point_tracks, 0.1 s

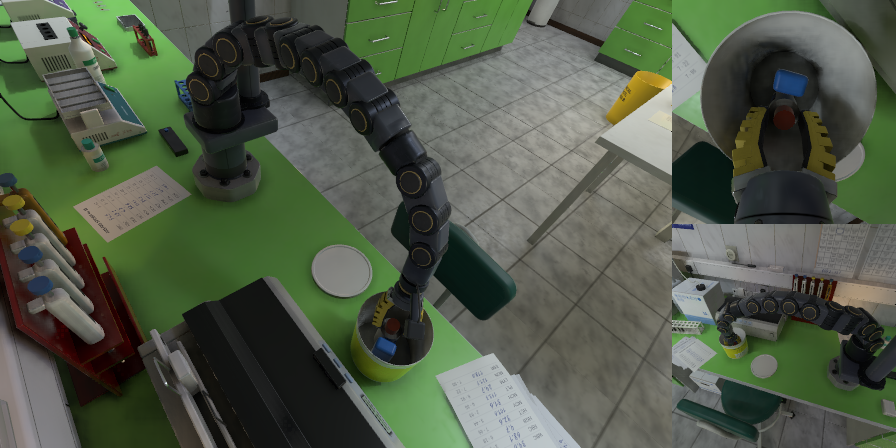R 104 176 604, -19 80 57, -95 -30 10, 35. Camera 644, 12 -64 -76
0: (415.5, 273.9, 0.535)
1: (408.3, 327.0, 0.601)
2: (378.4, 316.6, 0.607)

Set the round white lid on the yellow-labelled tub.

0: (418.5, 268.9, 0.524)
1: (410.2, 323.3, 0.590)
2: (380.7, 313.1, 0.595)
